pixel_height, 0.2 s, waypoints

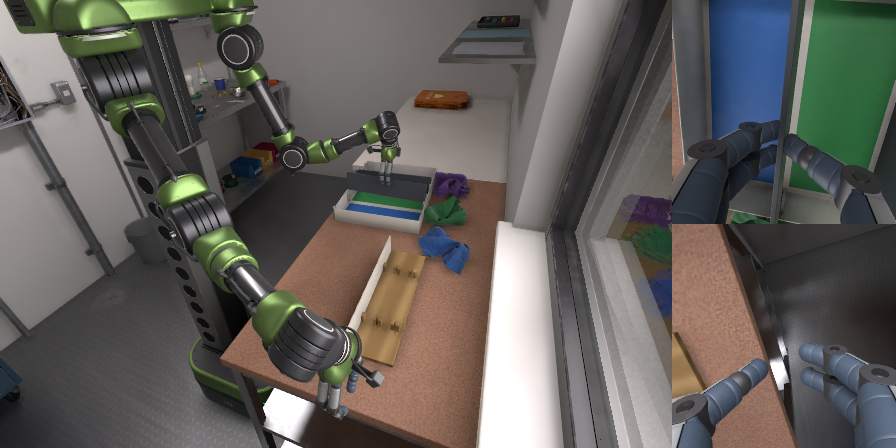R -25 625 353, 3 100 -3, -55 -1 -83, 26, tips 0 -22 146, 12 21 146, -12 21 146. L 154 644 1218, -9 99 -10, 34 13 93, 0, tips 0 6 145, 12 -8 146, -12 -8 146. Base. Camera 768, -4 57 82, 100 6 0

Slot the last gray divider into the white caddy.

R343394143500500500501t500500501i500500501m500500501 L386180119500500498500t500473482i500525485m500525487 B500500500
